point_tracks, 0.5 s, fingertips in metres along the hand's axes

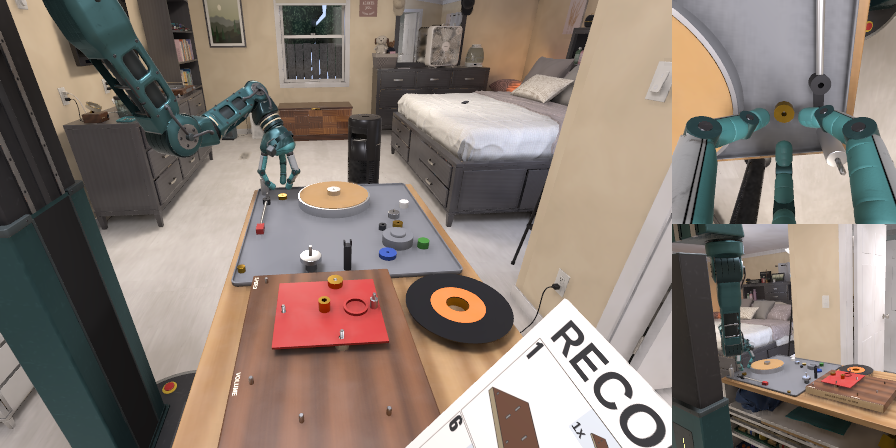R -158 -119 1011, 1 88 47, -85 -24 47, 34, tips 0 -25 152, 22 13 152, -22 13 152. Base. Camera 423, -1 -88 -47
0: (276.6, 140.6, 0.955)
1: (287.7, 183.6, 0.998)
2: (273.1, 180.3, 1.023)
3 thumb: (0.000, -0.025, 0.152)
4 index: (0.022, 0.013, 0.152)
5 middle: (-0.022, 0.013, 0.152)
base: (0.000, 0.000, 0.000)

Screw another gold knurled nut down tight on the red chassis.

0: (277.1, 142.7, 0.958)
1: (287.8, 185.5, 1.003)
2: (273.4, 182.0, 1.028)
4 index: (0.022, 0.013, 0.153)
